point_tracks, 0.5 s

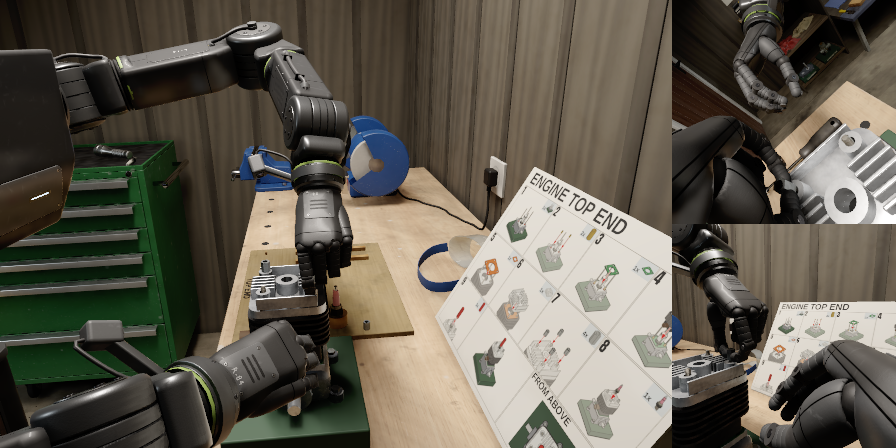R -64 130 477, -2 31 95, 85 -49 18, 11, tips 13 27 105, 18 51 105, 3 51 105, -10 52 102, -23 53 92. L -26 77 581, 4 93 37, -5 -37 93, 0, tips 16 -29 90, 17 -47 91, 5 -37 53, -8 -36 47, -18 -35 43. Base. Camera 462, -4 -94 -35
0: (252.7, 346.6, 0.363)
1: (256.1, 363.9, 0.474)
2: (283.7, 347.0, 0.479)
3: (0.013, 0.027, 0.105)
4: (0.018, 0.051, 0.105)
5: (0.003, 0.051, 0.105)
6: (-0.010, 0.052, 0.102)
7: (-0.023, 0.053, 0.092)
10: (306.9, 192.2, 0.537)
11: (312.8, 283.6, 0.591)
12: (313.0, 292.0, 0.572)
13: (0.016, -0.029, 0.090)
14: (0.017, -0.047, 0.091)
15: (0.005, -0.037, 0.053)
16: (-0.008, -0.036, 0.047)
17: (-0.018, -0.035, 0.043)
base: (0.000, 0.000, 0.000)

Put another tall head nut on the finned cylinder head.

0: (253.1, 348.3, 0.362)
1: (256.3, 365.2, 0.473)
2: (284.1, 348.2, 0.478)
4: (0.018, 0.051, 0.106)
6: (-0.010, 0.051, 0.102)
7: (-0.023, 0.054, 0.092)
10: (305.6, 192.2, 0.536)
11: (317.6, 286.0, 0.585)
12: (304.3, 291.6, 0.573)
13: (0.016, -0.037, 0.087)
14: (0.017, -0.038, 0.087)
15: (0.005, -0.037, 0.054)
16: (-0.008, -0.036, 0.048)
